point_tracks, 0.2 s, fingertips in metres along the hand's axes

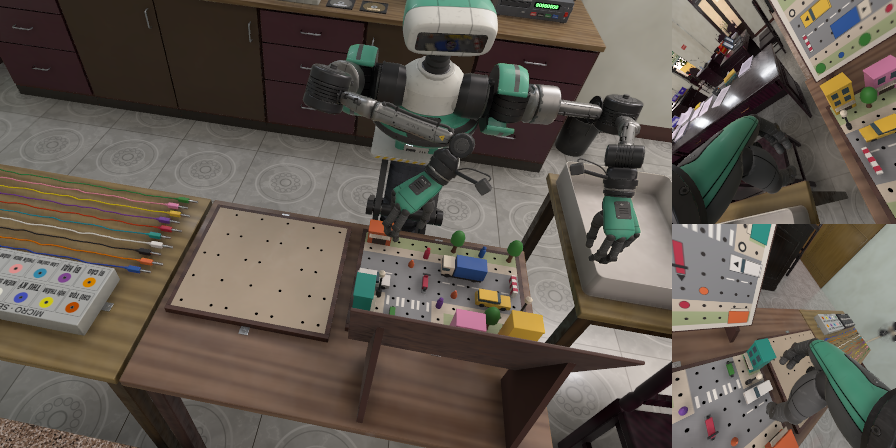R 164 12 1009, -6 69 73, -88 30 -36, 61, tips 15 9 124, 24 84 125, 7 85 125, -10 40 66, -21 39 59. L 601 61 1034, -5 68 73, 1 -73 68, 25, tips 15 -27 124, 24 -67 125, 7 -67 125, -10 -40 66, -22 -39 60. Base. Camera 1790, 5 -68 -73
0: (417.1, 189.4, 0.922)
1: (421.2, 223.0, 1.024)
2: (392.1, 233.9, 0.995)
3 thumb: (0.015, 0.009, 0.124)
4 index: (0.024, 0.084, 0.125)
5 middle: (0.007, 0.085, 0.125)
6 ring: (-0.010, 0.040, 0.066)
7 little: (-0.021, 0.039, 0.059)
10: (619.3, 213.2, 0.947)
11: (588.7, 241.6, 1.050)
12: (596.3, 256.7, 1.019)
13 thumb: (0.015, -0.027, 0.124)
14 index: (0.024, -0.067, 0.125)
15 middle: (0.007, -0.067, 0.125)
16 ring: (-0.010, -0.040, 0.066)
17 little: (-0.022, -0.039, 0.060)
base: (0.000, 0.000, 0.000)

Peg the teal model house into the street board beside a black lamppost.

0: (427.6, 180.2, 0.928)
1: (428.8, 212.3, 1.034)
2: (403.7, 226.8, 0.998)
4 index: (0.024, 0.085, 0.125)
7 little: (-0.021, 0.039, 0.060)
10: (619.3, 213.0, 0.947)
11: (588.7, 241.5, 1.050)
12: (596.4, 256.6, 1.018)
13 thumb: (0.015, -0.026, 0.124)
14 index: (0.023, -0.066, 0.125)
17 little: (-0.021, -0.039, 0.059)
